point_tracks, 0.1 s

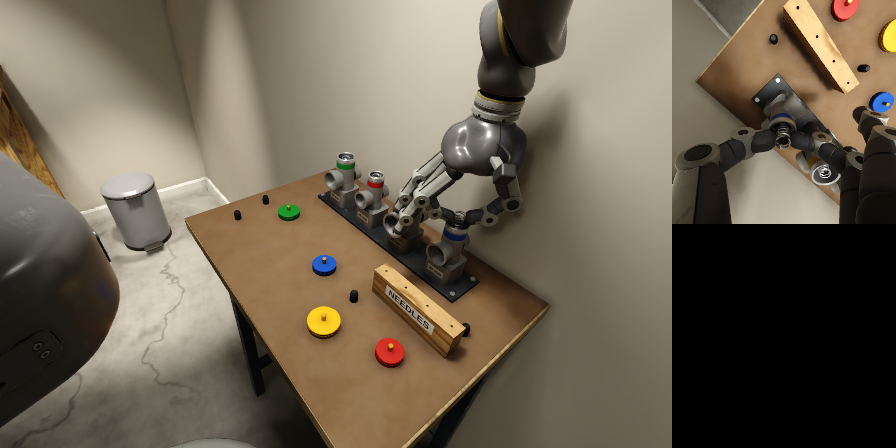R 202 -6 554, -5 79 61, -99 -12 7, 14, tips 0 -21 157, 30 95 176, 0 16 160, -30 94 176. Camera 458, 3 -79 -61
0: (479.4, 153.3, 0.481)
1: (466.8, 220.6, 0.553)
2: (446.2, 218.2, 0.555)
3: (0.000, -0.021, 0.157)
4: (0.030, 0.095, 0.176)
5: (0.000, 0.016, 0.160)
6: (-0.030, 0.094, 0.176)

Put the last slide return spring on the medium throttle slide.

0: (479.4, 153.2, 0.480)
1: (468.0, 220.7, 0.553)
2: (445.1, 218.0, 0.555)
3: (0.000, -0.024, 0.157)
5: (0.000, 0.018, 0.160)
